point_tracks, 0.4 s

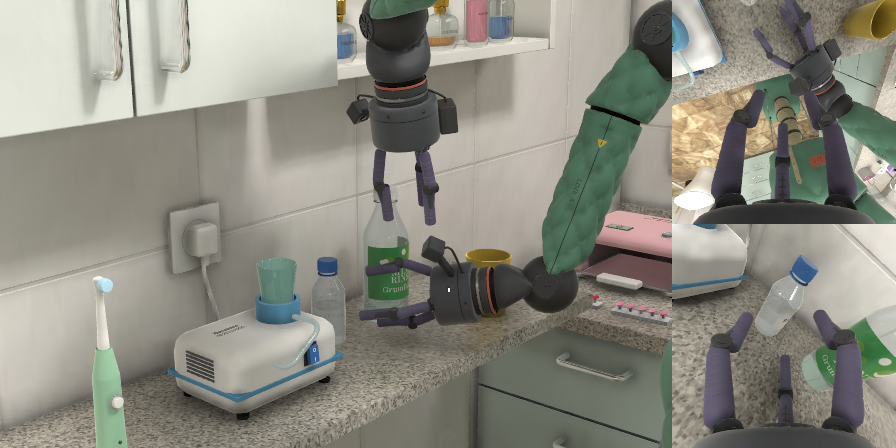R 53 110 1415, -94 13 32, -5 -97 24, 76. L 98 -20 1281, 13 89 43, 44 -44 79, 52. Camera 1463, -2 -97 -26
0: (456.5, 292.8, 1.376)
1: (374.7, 336.0, 1.404)
2: (370.7, 268.0, 1.426)
10: (403.3, 117.8, 1.229)
11: (423.1, 195.0, 1.309)
12: (401.7, 219.3, 1.252)

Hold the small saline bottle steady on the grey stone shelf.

0: (410.0, 295.8, 1.396)
1: (330.3, 338.5, 1.424)
2: (327.0, 271.5, 1.446)
10: (402.7, 118.4, 1.229)
11: (422.6, 195.6, 1.309)
12: (401.2, 219.9, 1.252)
